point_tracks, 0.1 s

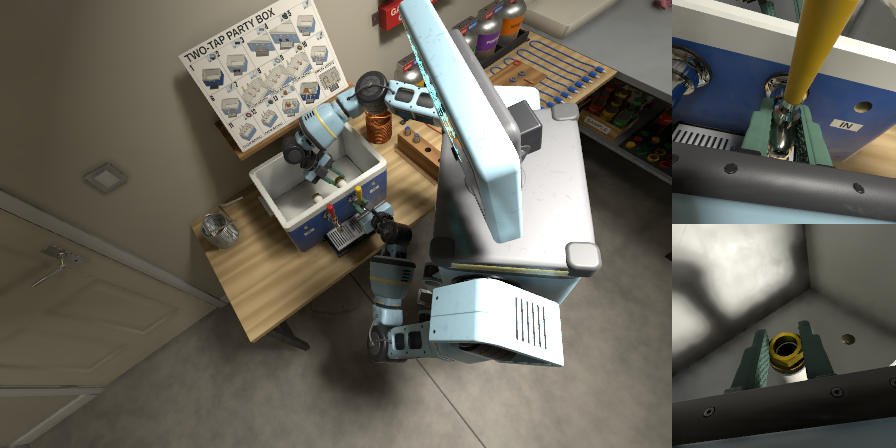R 7 -165 1141, 71 36 60, 63 -70 -33, 30. L 81 -70 1070, -46 -48 75, 82 -56 15, 23. Base. Camera 1079, -16 -46 -87
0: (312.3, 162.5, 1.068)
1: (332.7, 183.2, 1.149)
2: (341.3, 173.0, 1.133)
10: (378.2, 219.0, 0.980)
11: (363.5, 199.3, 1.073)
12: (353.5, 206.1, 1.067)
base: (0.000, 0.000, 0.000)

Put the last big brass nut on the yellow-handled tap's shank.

0: (312.1, 162.4, 1.068)
1: (331.5, 184.5, 1.150)
2: (342.2, 171.9, 1.129)
10: (378.2, 219.1, 0.980)
11: (360.8, 201.2, 1.071)
12: (356.1, 204.3, 1.068)
